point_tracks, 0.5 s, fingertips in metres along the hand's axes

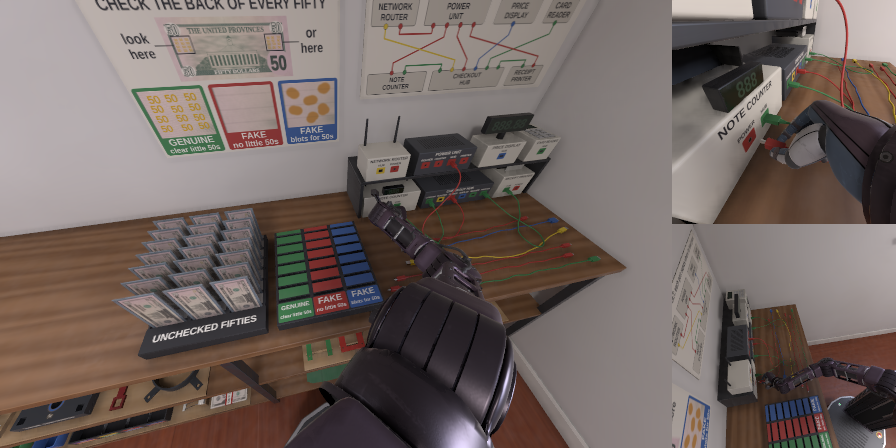R 205 -37 850, -13 10 99, 98 -15 14, 2, tips 14 29 104, 13 49 105, 6 37 53, -9 36 47, -18 35 43. Base. Head -52 45. Camera 621, 0 -71 -71
0: (402.5, 208.0, 0.732)
1: (386.4, 213.7, 0.848)
2: (391.8, 212.9, 0.851)
3 thumb: (0.014, 0.029, 0.104)
4 index: (0.013, 0.049, 0.105)
5 middle: (0.006, 0.037, 0.053)
6 ring: (-0.009, 0.036, 0.047)
7 little: (-0.018, 0.035, 0.043)
base: (0.000, 0.000, 0.000)
head: (-0.908, 0.784)

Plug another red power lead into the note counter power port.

0: (400.5, 204.1, 0.737)
1: (385.3, 212.1, 0.853)
2: (390.3, 211.4, 0.856)
3 thumb: (0.015, 0.037, 0.101)
4 index: (0.014, 0.042, 0.103)
head: (-0.906, 0.784)
